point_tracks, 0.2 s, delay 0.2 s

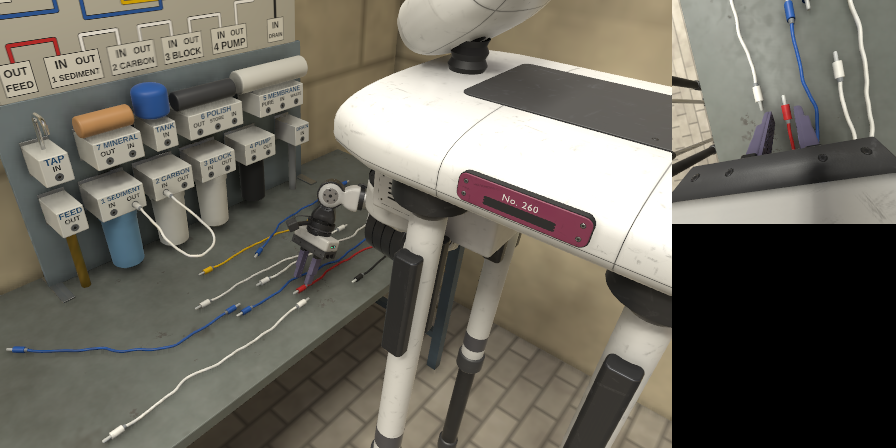R -81 131 1265, -32 92 23, -73 -39 56, 28. Base. Camera 855, 3 -83 -55
0: (317.3, 231.5, 1.236)
1: (309.4, 279.4, 1.251)
2: (296.2, 270.8, 1.278)
base: (0.000, 0.000, 0.000)

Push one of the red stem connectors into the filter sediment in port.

0: (315.7, 242.8, 1.254)
1: (308.1, 289.9, 1.269)
2: (295.2, 281.2, 1.297)
